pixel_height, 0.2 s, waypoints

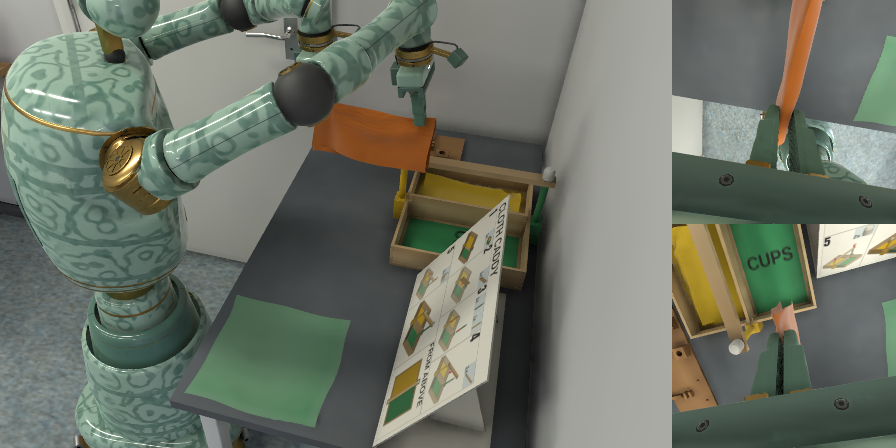R 164 625 1016, 16 99 -5, -31 0 -95, 3. L -26 626 1077, 8 100 -3, -31 0 -95, 11. Base. Camera 971, 0 66 75, 100 0 0

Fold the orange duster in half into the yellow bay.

R419117346500500500503 L322101345500500500495 B509501500
